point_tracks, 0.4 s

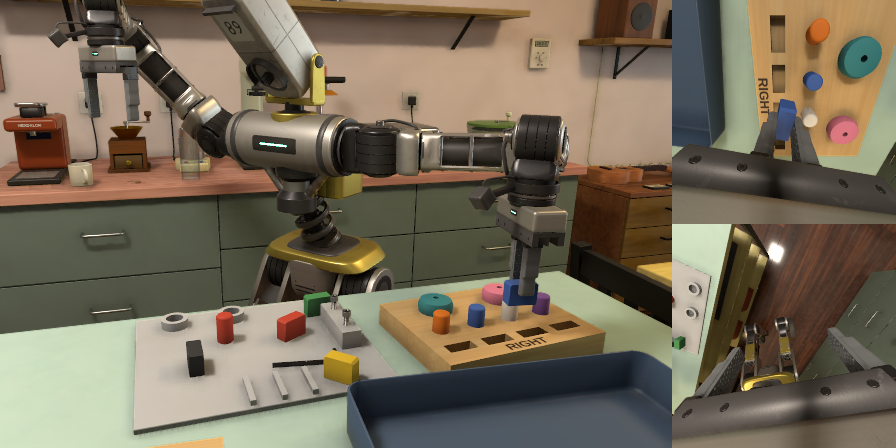R -423 -211 1050, -1 96 27, -83 -16 54, 110. L 268 86 799, -2 96 27, -15 -27 95, 18. Base. Camera 408, 1 -96 -27
0: (105.4, 45.5, 1.018)
1: (133.5, 113.6, 1.015)
2: (91.8, 110.2, 1.085)
10: (530.2, 201.6, 0.766)
11: (514.7, 277.7, 0.817)
12: (527.3, 287.6, 0.780)
base: (0.000, 0.000, 0.000)

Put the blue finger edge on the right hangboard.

0: (105.5, 45.5, 1.018)
1: (133.5, 113.7, 1.015)
2: (91.8, 110.2, 1.086)
10: (574.0, 205.2, 0.788)
11: (558.9, 281.5, 0.829)
12: (568.7, 286.3, 0.811)
